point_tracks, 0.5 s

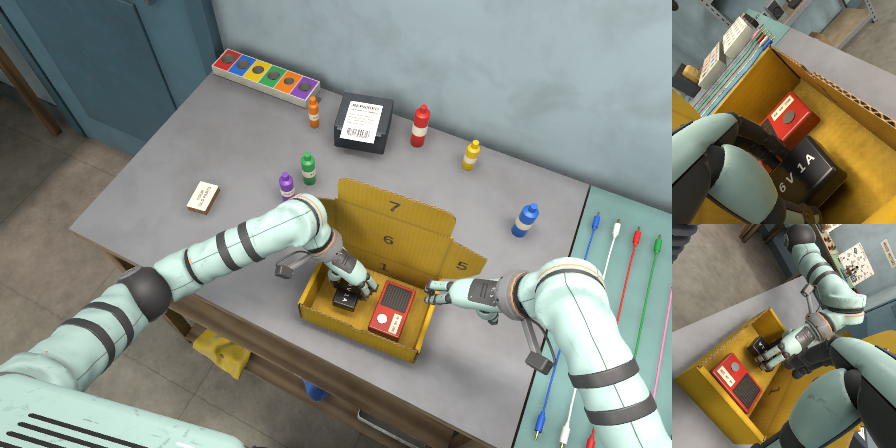R 191 129 747, 7 37 93, -92 -32 20, 81, tips 13 -11 103, 18 89 104, 4 89 105. L 27 125 930, 2 51 86, -92 -32 21, 43, tips 12 -9 105, 17 -65 105, 3 -65 105. Base. Camera 903, -1 -51 -86
0: (474.9, 288.1, 0.636)
1: (492.4, 319.3, 0.737)
2: (428.3, 295.7, 0.757)
3: (0.013, -0.011, 0.103)
4: (0.018, 0.089, 0.104)
5: (0.004, 0.089, 0.105)
10: (349.8, 260.4, 0.827)
11: (333.9, 282.9, 0.937)
12: (364.7, 294.5, 0.923)
13: (0.012, -0.009, 0.105)
14: (0.017, -0.065, 0.105)
15: (0.003, -0.065, 0.105)
base: (0.000, 0.000, 0.000)

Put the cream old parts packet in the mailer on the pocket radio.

0: (475.0, 288.2, 0.636)
1: (492.5, 319.4, 0.737)
2: (428.4, 295.7, 0.757)
3: (0.013, -0.010, 0.103)
4: (0.018, 0.088, 0.104)
10: (338.1, 231.4, 0.753)
11: (314.8, 256.9, 0.865)
12: (363.1, 274.5, 0.846)
13: (0.012, 0.004, 0.105)
14: (0.017, -0.081, 0.105)
15: (0.004, -0.081, 0.105)
